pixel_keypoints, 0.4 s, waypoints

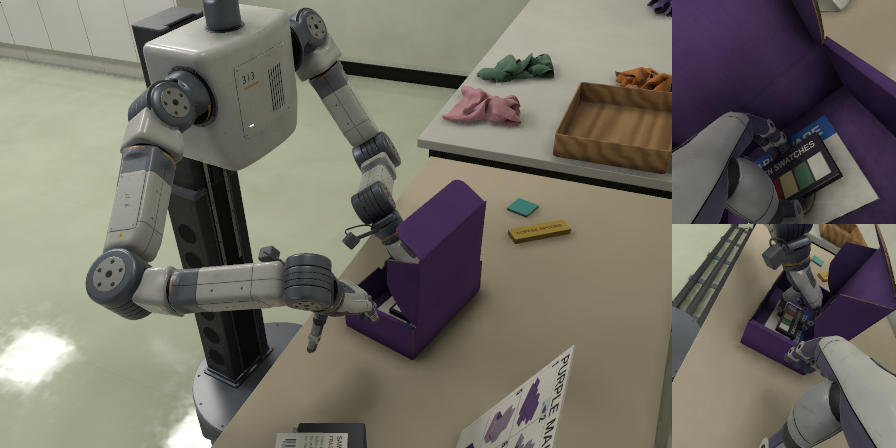R -1 182 1176, -9 77 64, 66 -43 61, 96, tips 15 -12 123, 21 106 124, 5 106 125, -13 107 122, -28 103 103. L 163 157 1393, 9 83 56, -77 -30 57, 50, tips 15 -14 124, 23 -79 125, 6 -79 125, -11 -43 56, -22 -42 51. Base. Camera 964, -7 -82 -57

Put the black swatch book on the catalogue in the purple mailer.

R505580500t500500500i500501500m500499500r500500500l500501500 L575544502562602503592623501t500502500i500498500m500498500r501501500l500500500 B500500500
